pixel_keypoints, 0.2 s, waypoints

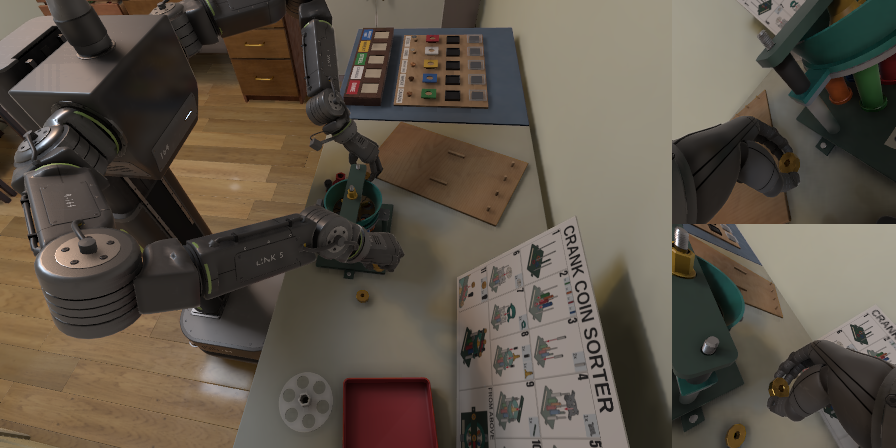R 85 76 714, 10 58 81, 95 -30 10, 21, tips 13 22 104, 20 54 105, 5 56 105, -9 35 47, -18 35 43. L 74 -127 940, 10 59 80, -90 -29 33, 21, tips 12 -23 104, 19 -56 105, 5 -56 105, -9 -36 47, -18 -35 43. Base. Camera 1556, -10 -59 -80

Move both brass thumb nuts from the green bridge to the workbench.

R554542538547590535560586530t502513497i499494498m500493498r500501500l500500500 L526381522523431517533434523t502488497i499507498m500505499r500500500l501501501 B500500500
